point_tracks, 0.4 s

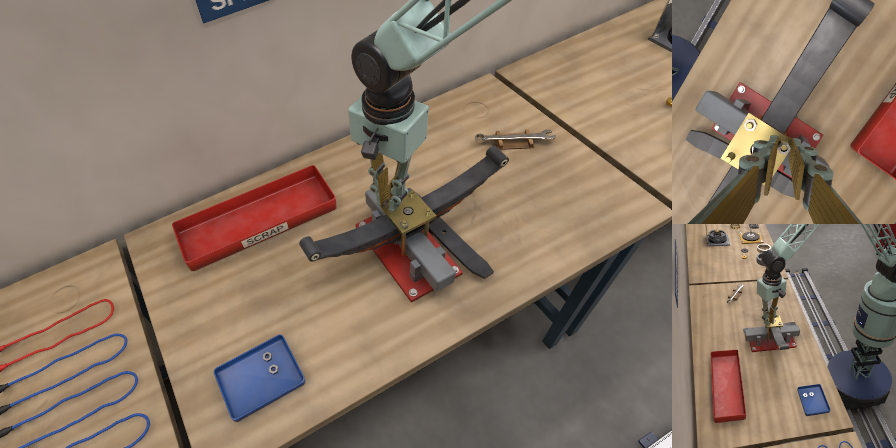R 112 -57 1012, 9 60 79, -79 -44 42, 18. Base. Camera 960, -9 -60 -79
0: (387.5, 155.5, 0.916)
1: (395.5, 199.7, 1.004)
2: (380.3, 192.3, 1.020)
base: (0.000, 0.000, 0.000)

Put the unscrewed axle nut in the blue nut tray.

0: (387.6, 154.2, 0.913)
1: (391.9, 196.8, 1.004)
2: (383.9, 192.9, 1.013)
